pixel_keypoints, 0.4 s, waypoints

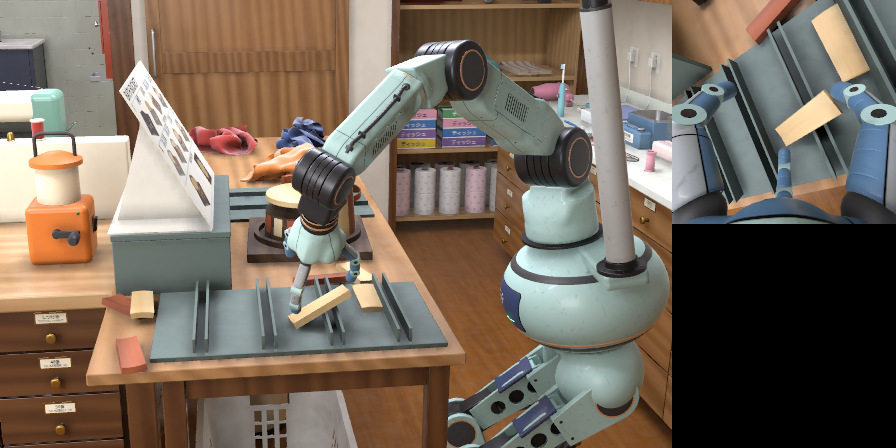R -40 91 1535, -8 63 77, 59 65 -47, 116, tips 0 -66 147, 56 33 147, -58 34 146. Base. Camera 633, 0 -95 -30

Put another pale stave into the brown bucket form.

R527511509466534478508602518t500509500i483490500m517489501 B500500500
